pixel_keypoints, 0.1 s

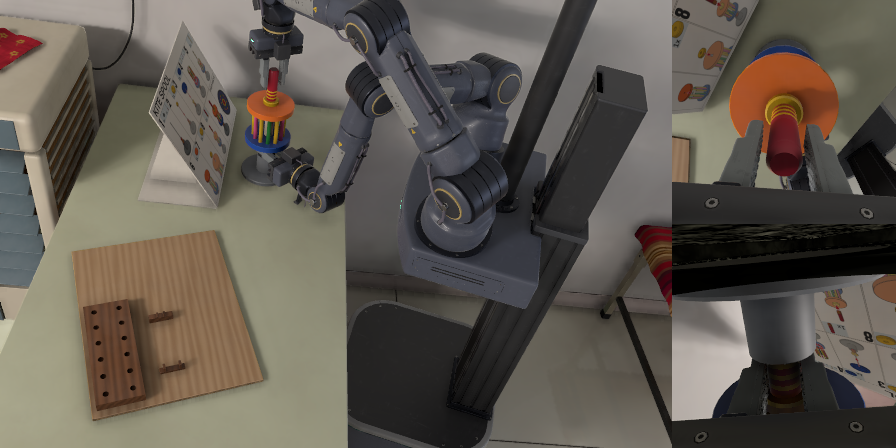R -176 -193 1660, -69 -57 45, -71 41 -57, 22. L -144 -330 1524, -14 71 69, 89 -22 41, 32. Base. Camera 1100, 14 -71 -69

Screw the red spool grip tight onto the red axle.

R461422501432381497426386505 L441213500444279504429290496 B500500500
